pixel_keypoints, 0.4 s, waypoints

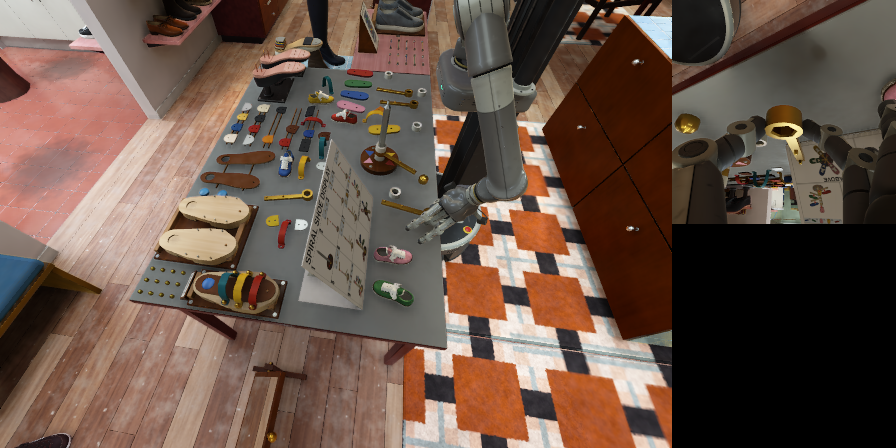R 322 -39 953, -39 23 89, -60 67 -44, 35, tips 0 -31 175, 30 106 171, 0 28 177, -30 106 171. Base. Camera 858, -1 -55 -84

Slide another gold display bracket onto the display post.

R606431444589442454579448467t500529488i500493504m500456479r500492505 B500500500
